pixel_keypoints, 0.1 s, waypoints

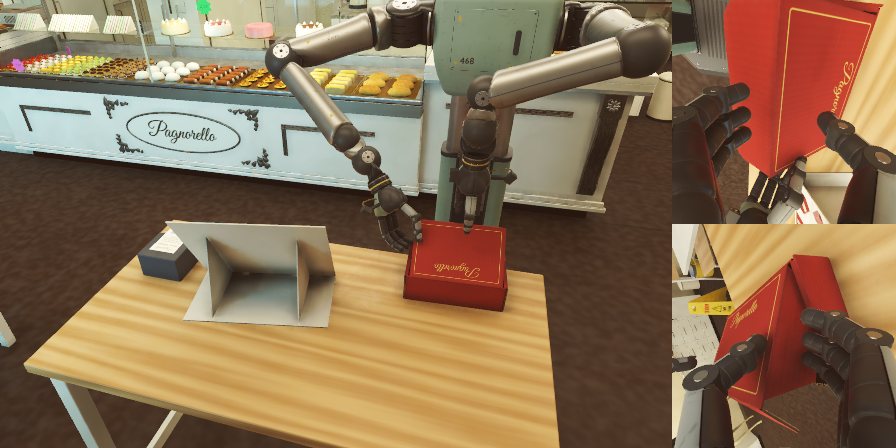R 191 40 1224, 48 87 -7, -55 36 75, 31, tips 0 -25 145, 23 24 146, 0 24 146, -23 24 147. L 324 -16 1181, 4 81 58, -22 57 -79, 61, tips 0 41 145, 23 -38 146, 0 -38 146, -23 -39 146. Base. Camera 1642, -3 -83 -55

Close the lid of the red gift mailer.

R550461499579518502568526498t500501499i500501500m500500500r500499499 L634438530628515526628485530t500500500i500500500m500501500r500500500 B500499500
